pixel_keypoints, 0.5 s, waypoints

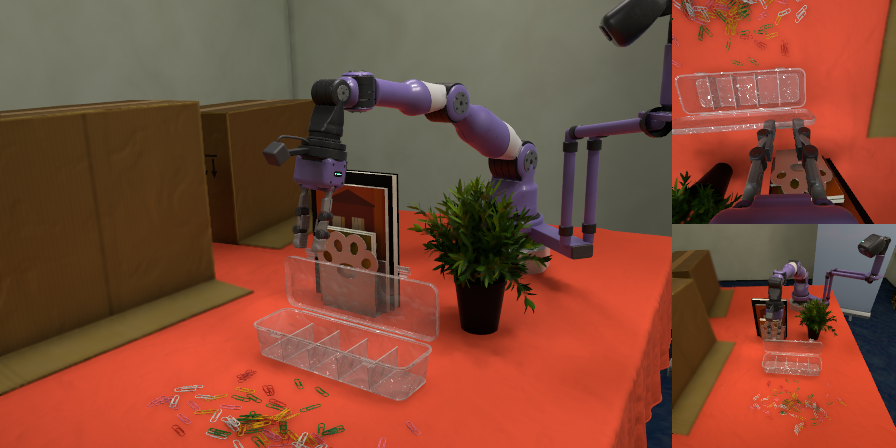R -37 23 890, -14 99 9, -79 -17 59, 21. Camera 404, -4 -97 -25

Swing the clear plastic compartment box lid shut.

R481406492474535486456527484
